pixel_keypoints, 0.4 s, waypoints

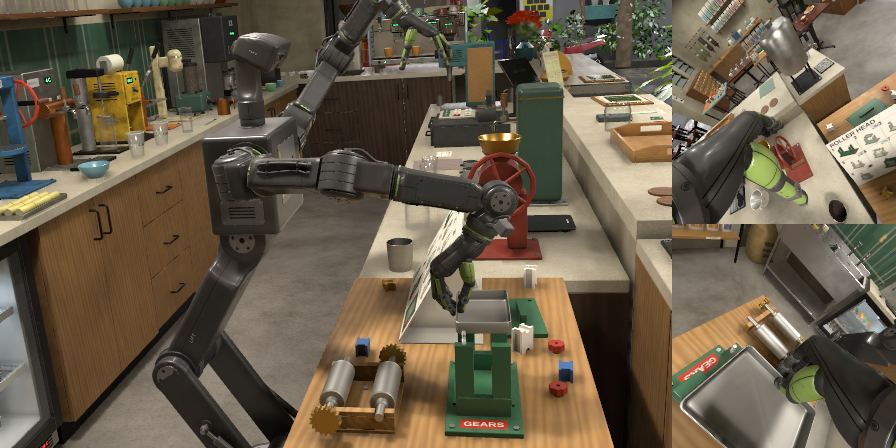R 231 160 1431, 15 95 26, -99 16 -1, 0, tips 16 41 123, 20 54 125, 3 51 125, -12 48 122, -28 51 109. L 234 -420 1964, 7 96 28, -98 2 19, 96, tips 15 12 123, 21 -106 124, 4 -106 125, -13 -107 122, -28 -104 102. Base. Camera 767, -7 -96 -28

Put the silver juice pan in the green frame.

R611543502624628502613631502t498530484i499478489m501492496r501497498l500500500 L585191500 B500500500
